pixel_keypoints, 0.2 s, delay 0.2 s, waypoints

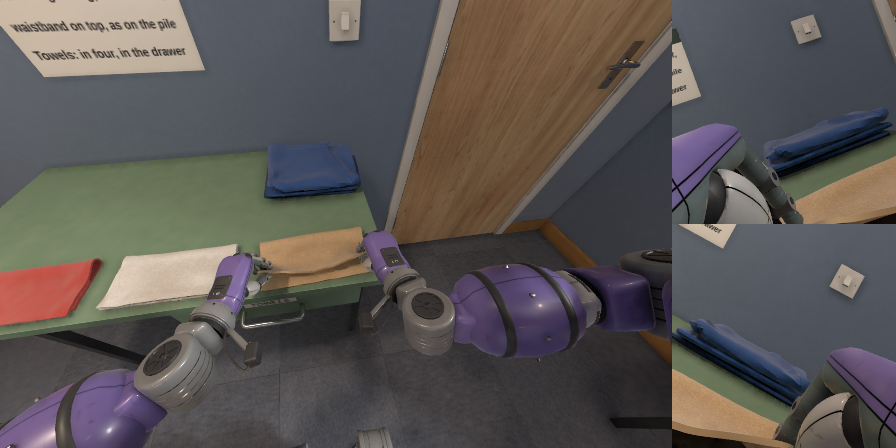R 59 65 516, -23 15 96, -13 -98 12, 0, tips 15 38 126, 19 51 126, 4 49 126, -12 47 122. L -150 99 481, 23 9 97, 13 98 -12, 0, tips 15 -38 125, 21 -53 126, 5 -51 127, -13 -47 122. Base. Head -9 49. Camera 1246, 0 -66 -75

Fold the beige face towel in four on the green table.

R548544500526551500525538500t502523491i501488496m500494497 L392587499431580500430566500t501477491i499511495m500509495r500499500 B500500500 E496500
